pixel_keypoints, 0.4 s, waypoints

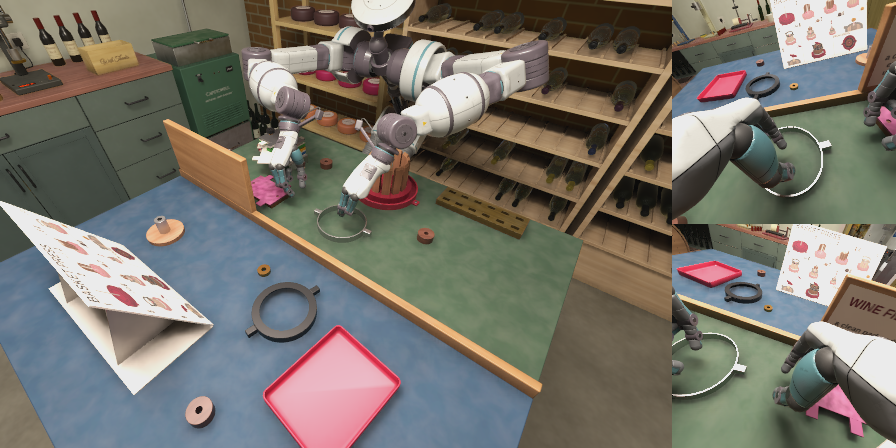R -125 -115 1013, 28 79 54, -62 58 -53, 16, tips 21 33 153, 23 83 155, 8 54 93. L 31 -51 941, -26 57 78, 43 -65 62, 15, tips 21 -33 153, 23 -83 155, 9 -54 93. Base. Camera 660, 1 -74 -67

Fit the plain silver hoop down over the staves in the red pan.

R466410453483458459474469453t500500500i500500499m500500500 L550453450536487458531502451t500500500i500500500m500500500 B500500500
